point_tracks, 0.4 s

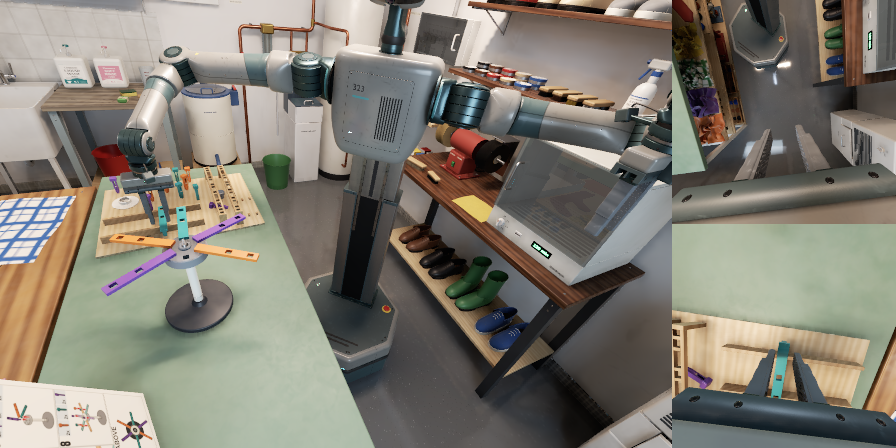R -572 -18 990, -10 79 61, -89 21 -41, 33. L 538 3 616, -9 79 61, 91 -18 37, 44. Base. Camera 1595, 10 -79 -60
0: (149.1, 185.6, 0.918)
1: (168.2, 215.9, 1.001)
2: (149.8, 219.1, 0.980)
10: (643.1, 171.8, 0.543)
11: (610.2, 221.8, 0.628)
12: (591.7, 227.6, 0.604)
base: (0.000, 0.000, 0.000)

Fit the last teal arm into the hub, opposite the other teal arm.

0: (152.4, 192.3, 0.935)
1: (170.8, 221.7, 1.018)
2: (152.8, 224.9, 0.996)
10: (643.1, 171.9, 0.543)
11: (610.2, 221.8, 0.628)
12: (591.7, 227.6, 0.604)
